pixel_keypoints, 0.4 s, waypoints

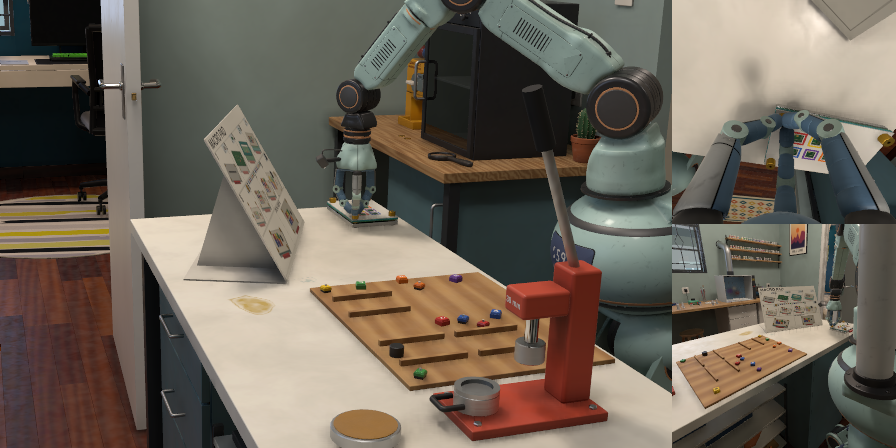R 42 -35 2212, -3 96 27, -4 -27 96, 3, tips 0 -10 146, 9 0 144, -7 8 146. Base. Camera 590, 2 -96 -26

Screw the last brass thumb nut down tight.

R519403501513484502523481500t500500500i501506504m498497500
